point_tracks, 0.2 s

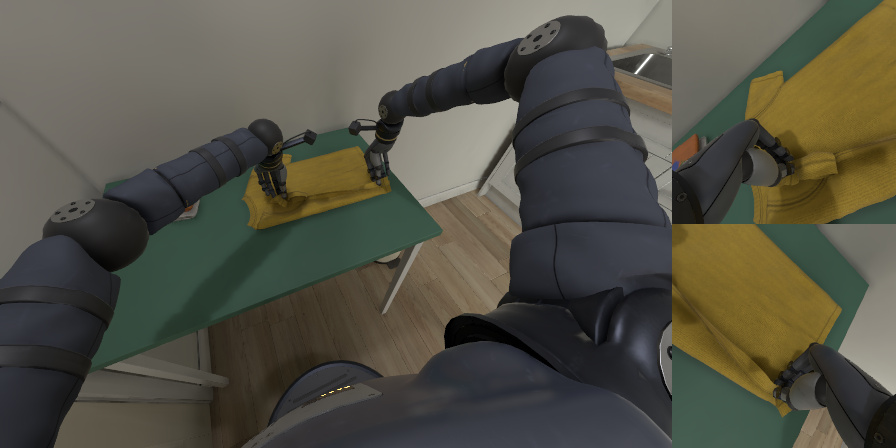R 128 -135 735, 20 89 40, -34 -32 88, 0, tips 15 39 125, 20 52 126, 4 49 126, -13 47 121, -28 49 109. L -156 -92 692, 9 77 63, 38 56 -74, 0, tips 14 -39 125, 20 -52 126, 5 -51 126, -12 -48 122, -27 -49 110. Base. Head -23 52. Camera 530, 0 -61 -79
0: (370.9, 139.7, 0.686)
1: (377.7, 180.1, 0.726)
2: (374.6, 179.1, 0.743)
3: (0.015, 0.039, 0.125)
4: (0.020, 0.052, 0.126)
5: (0.004, 0.049, 0.126)
6: (-0.013, 0.047, 0.121)
7: (-0.028, 0.049, 0.109)
10: (271.3, 152.6, 0.617)
11: (282.8, 193.3, 0.685)
12: (281.3, 190.2, 0.700)
13: (0.014, -0.039, 0.125)
14: (0.020, -0.052, 0.126)
15: (0.005, -0.051, 0.126)
16: (-0.012, -0.048, 0.122)
17: (-0.027, -0.049, 0.110)
base: (0.000, 0.000, 0.000)
head: (-0.407, 0.911)

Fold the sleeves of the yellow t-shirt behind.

0: (371.2, 139.6, 0.686)
1: (377.6, 179.9, 0.727)
2: (374.5, 178.8, 0.745)
3: (0.020, 0.074, 0.108)
4: (0.019, 0.032, 0.117)
5: (0.005, 0.040, 0.120)
7: (-0.028, 0.050, 0.109)
10: (271.3, 152.9, 0.616)
11: (282.8, 193.6, 0.685)
12: (281.3, 190.4, 0.699)
13: (0.019, -0.074, 0.108)
14: (0.019, -0.032, 0.117)
15: (0.005, -0.041, 0.121)
16: (-0.012, -0.047, 0.122)
17: (-0.027, -0.048, 0.110)
